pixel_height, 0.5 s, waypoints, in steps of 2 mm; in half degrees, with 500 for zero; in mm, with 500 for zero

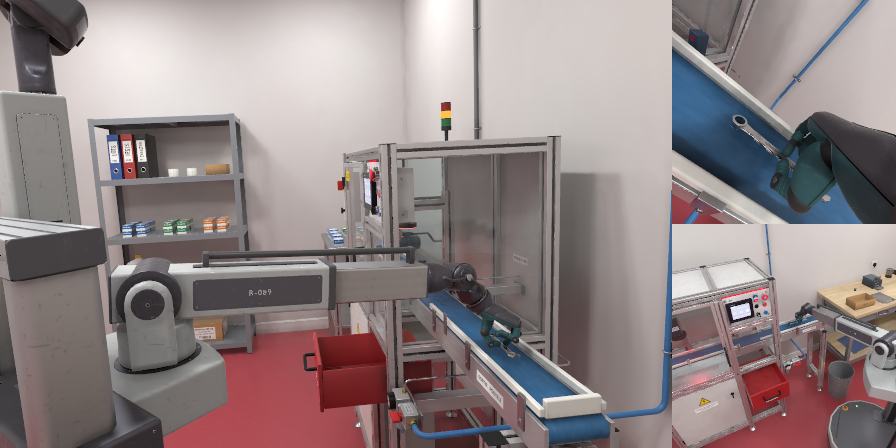R 395 477 1077, 3 100 0, 100 -3 9, 0, tips 18 37 103, 19 58 104, 7 33 73, -8 29 66, -17 31 59. Camera 1397, -1 13 99, 100 5 0

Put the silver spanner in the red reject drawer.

R496333480502500495501t500502498i501495497m500500498r500500496l501500498
